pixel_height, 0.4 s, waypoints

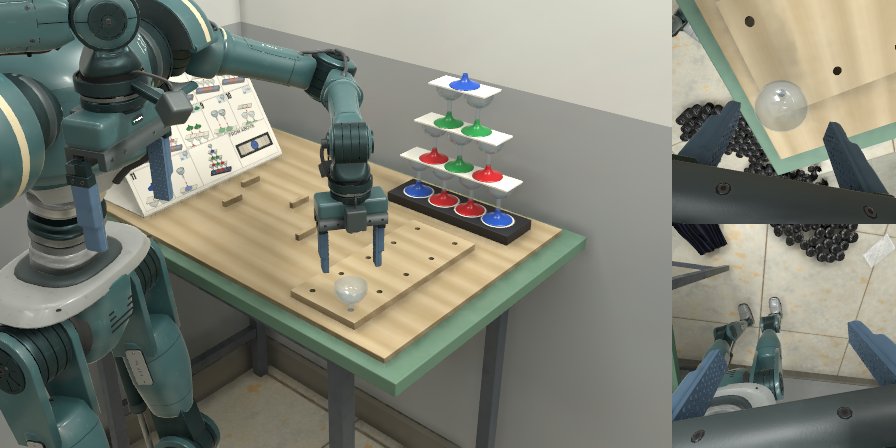R -219 391 756, 0 100 0, -37 0 -93, 110. L 15 686 1144, 0 100 0, 98 0 20, 76. Base. Camera 807, -1 48 88, 100 1 0

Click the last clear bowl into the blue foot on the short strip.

R130211415 L350281082500500500500
